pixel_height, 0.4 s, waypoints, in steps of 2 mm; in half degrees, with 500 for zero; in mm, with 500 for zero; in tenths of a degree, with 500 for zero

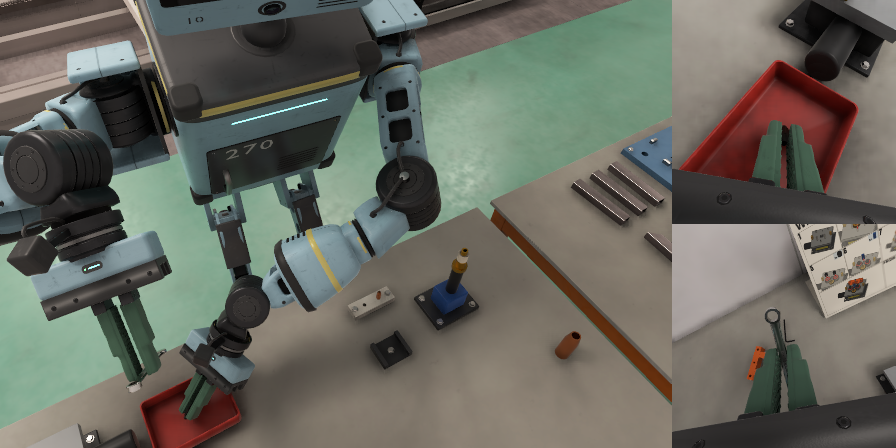R -186 483 214, 35 65 -67, -93 16 -33, 8. L -226 844 297, -47 65 -59, -78 0 62, 7. Base. Camera 1691, 1 77 63, 100 -2 0

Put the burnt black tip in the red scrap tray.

R141362604500500501492 L191408421500500499514 B500499500
